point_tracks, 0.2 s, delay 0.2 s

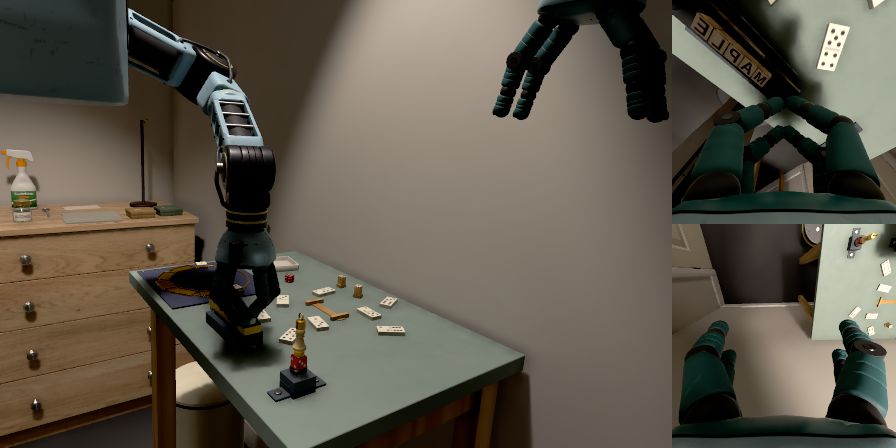R 230 -115 446, -6 98 20, -58 -20 79, 112, tips 19 -66 131, 19 66 131, -19 66 131, -19 -66 131. L -139 137 700, -6 98 20, 98 10 -16, 1, tips 20 9 129, 19 -8 129, -19 -5 130, -19 5 130. Base. Camera 343, 6 -98 -20
0: (593.6, -30.0, 0.423)
1: (648.2, 104.1, 0.394)
2: (511.8, 105.0, 0.498)
3: (0.019, -0.066, 0.131)
4: (0.019, 0.066, 0.131)
5: (-0.019, 0.066, 0.131)
6: (-0.019, -0.066, 0.131)
10: (245.5, 236.4, 0.676)
11: (250.0, 314.0, 0.699)
12: (237.1, 312.3, 0.702)
13: (0.020, 0.009, 0.129)
14: (0.019, -0.008, 0.129)
15: (-0.019, -0.005, 0.130)
16: (-0.019, 0.005, 0.130)
base: (0.000, 0.000, 0.000)

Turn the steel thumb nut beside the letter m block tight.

0: (594.2, -29.1, 0.424)
1: (648.6, 104.8, 0.395)
2: (512.3, 105.5, 0.499)
10: (243.8, 239.3, 0.681)
11: (247.5, 316.9, 0.701)
12: (236.4, 314.2, 0.708)
13: (0.018, -0.011, 0.117)
14: (0.019, 0.023, 0.107)
15: (-0.019, 0.027, 0.105)
16: (-0.019, -0.027, 0.105)
